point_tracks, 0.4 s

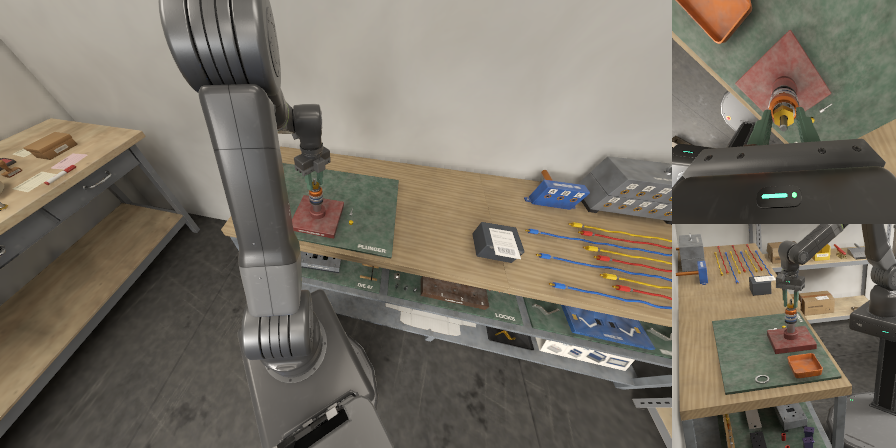R -74 -141 783, 0 64 77, 74 -52 43, 34. Base. Camera 708, 0 -63 -77
0: (311.1, 152.5, 0.691)
1: (307.7, 186.2, 0.771)
2: (319.8, 179.3, 0.795)
base: (0.000, 0.000, 0.000)

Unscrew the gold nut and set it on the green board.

0: (311.1, 152.6, 0.690)
1: (310.8, 185.3, 0.774)
2: (316.8, 180.2, 0.791)
